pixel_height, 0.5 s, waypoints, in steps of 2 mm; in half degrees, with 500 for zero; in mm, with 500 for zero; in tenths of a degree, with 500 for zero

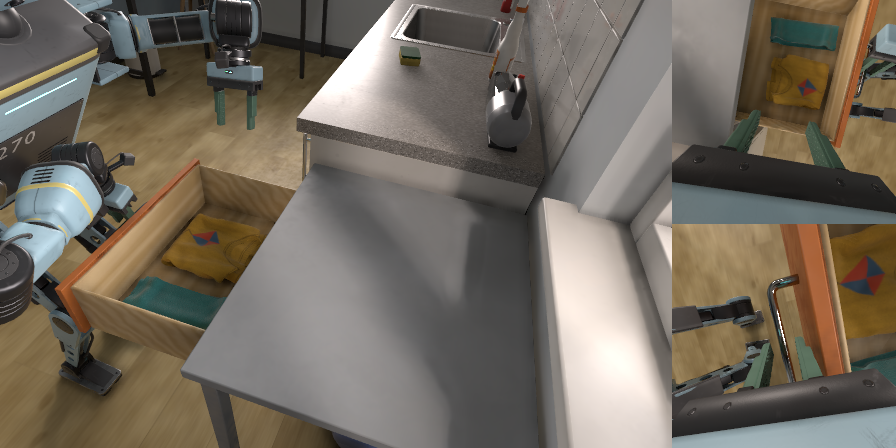R -450 699 745, 10 96 26, 95 -1 -31, 32. L -188 476 847, 0 95 -32, -94 10 31, 64. Base. Camera 1437, 5 67 74, 100 -8 0

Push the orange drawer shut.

R127222362500500499500 L235121480499500500500 B500499500
